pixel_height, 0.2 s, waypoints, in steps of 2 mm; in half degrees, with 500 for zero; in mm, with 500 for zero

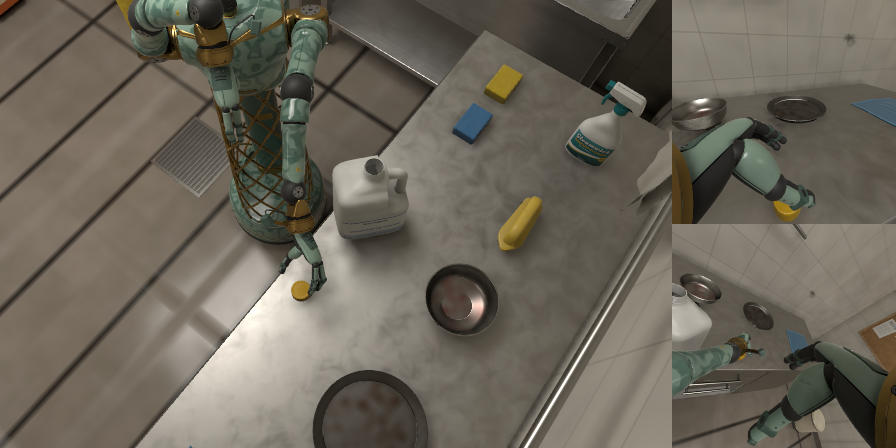R -198 894 578, 0 100 0, 13 0 -99, 81, tips 13 -10 103, 18 89 104, 3 90 105. L -96 1182 336, -40 72 -57, -82 0 57, 68, tips 13 1 105, 17 -80 106, 3 -79 105. Camera 2188, -1 93 37, 100 1 0

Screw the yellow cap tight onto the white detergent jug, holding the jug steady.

R235115647 L297283491500500500499t500500500i500500500m500500500
